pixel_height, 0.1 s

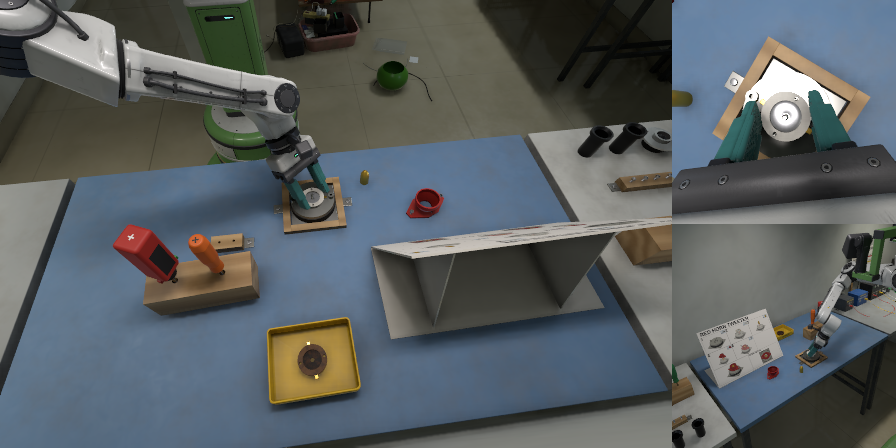R -55 591 435, 37 86 -34, -67 0 -74, 50. Base. Camera 638, -1 85 52, 100 1 0

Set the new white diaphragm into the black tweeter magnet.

R312194045501500501511 B500500500
